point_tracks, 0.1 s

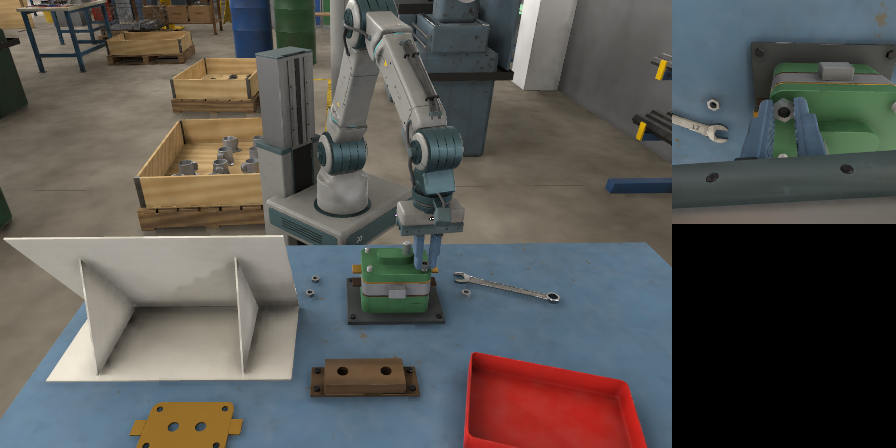R 168 70 884, 1 86 51, -99 7 -8, 16. Base. Camera 635, -1 -86 -51
0: (429.9, 203.9, 0.823)
1: (433.6, 259.5, 0.885)
2: (414.9, 260.9, 0.882)
base: (0.000, 0.000, 0.000)

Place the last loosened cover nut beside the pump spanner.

0: (429.5, 203.4, 0.823)
1: (427.6, 257.7, 0.889)
2: (420.1, 261.5, 0.879)
